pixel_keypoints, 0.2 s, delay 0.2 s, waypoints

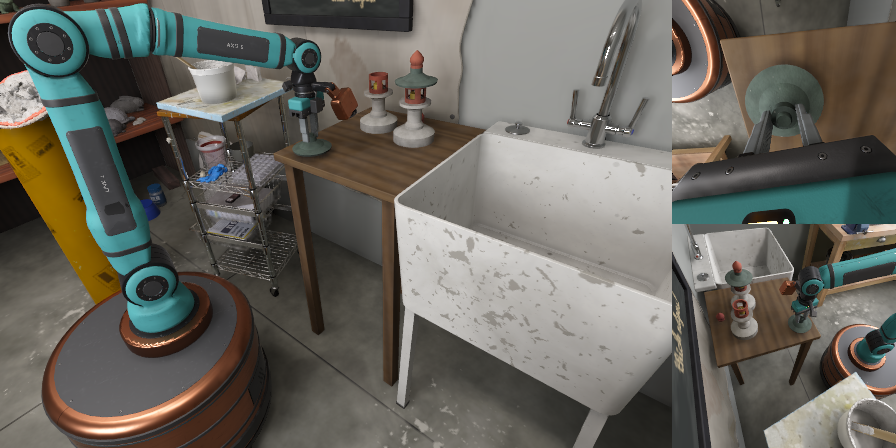R -77 -266 1156, 7 82 57, 55 -51 67, 33. Camera 1326, -7 -82 -57

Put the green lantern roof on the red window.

R480270486480336489489329484
